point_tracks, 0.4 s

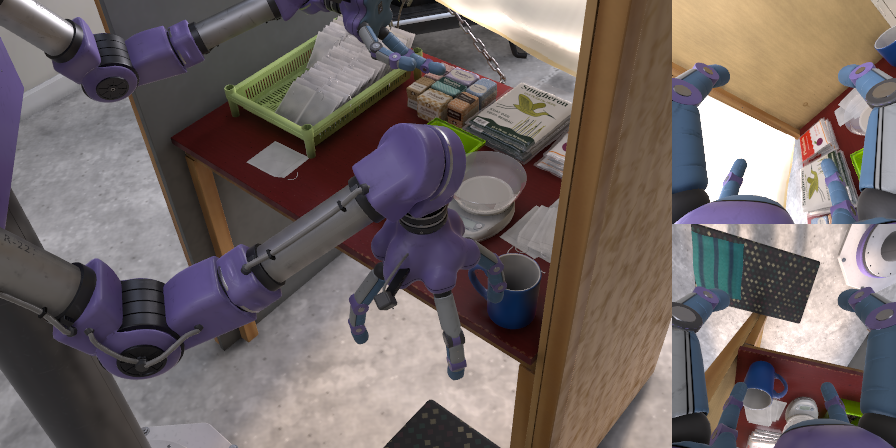R 127 122 1037, 12 71 69, -27 -65 72, 175, tips 0 -98 179, 97 0 179, 0 97 179, -97 0 179. L 170 -338 1284, 83 38 -40, -54 73 -42, 176, tips 0 98 179, 98 0 179, 0 -98 179, -98 0 179. Camera 969, -10 -71 -69
0: (424.0, 251.5, 0.954)
1: (454.4, 366.8, 0.967)
2: (403.9, 262.9, 1.107)
3: (0.000, -0.098, 0.179)
4: (0.097, 0.000, 0.179)
5: (0.000, 0.097, 0.179)
6: (-0.097, 0.000, 0.179)
10: (374.2, 6.1, 1.332)
11: (405.8, 61.7, 1.243)
12: (461.0, -9.8, 1.325)
13: (0.000, 0.098, 0.179)
14: (0.098, 0.000, 0.179)
15: (0.000, -0.098, 0.179)
16: (-0.098, 0.000, 0.179)

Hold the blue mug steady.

0: (415.0, 248.4, 0.966)
1: (463.5, 348.4, 0.985)
2: (392.4, 272.7, 1.108)
3: (0.000, -0.087, 0.179)
4: (0.086, 0.000, 0.179)
5: (0.000, 0.086, 0.179)
6: (-0.086, 0.000, 0.179)
10: (375.4, 12.9, 1.336)
11: (400.1, 78.5, 1.274)
12: (459.3, 4.1, 1.300)
13: (0.000, 0.088, 0.179)
14: (0.080, 0.000, 0.179)
15: (0.000, -0.080, 0.179)
16: (-0.080, 0.000, 0.179)
